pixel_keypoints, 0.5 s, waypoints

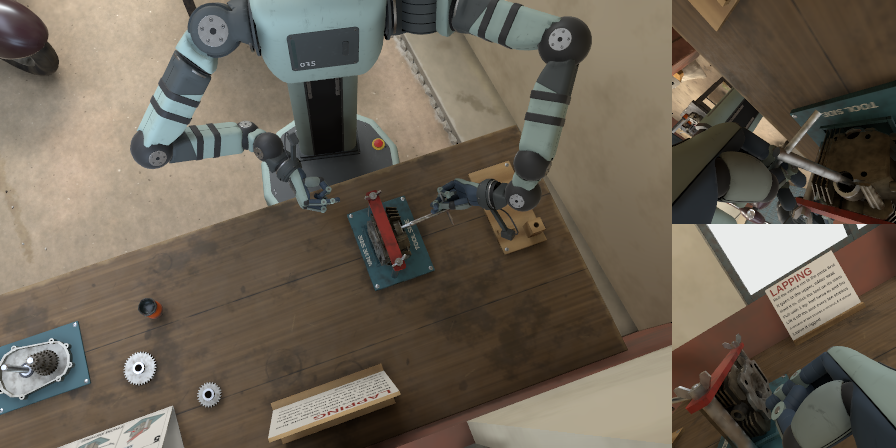R -1 -57 1315, 98 20 9, -16 94 -29, 0, tips 17 37 67, 15 40 104, 5 37 62, -8 34 55. L 216 -36 1264, -91 38 19, 4 53 -85, 0, tips 12 -52 97, 18 -35 102, 3 -24 94, -9 -37 47. Base. Camera 1335, -2 -31 -95

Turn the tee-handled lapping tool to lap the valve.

R449446500500456500499468500t500500500i500499500m500500500r500500500 L648439500599475501596467500t506481485i496514492m500500500r500501500 B500500500
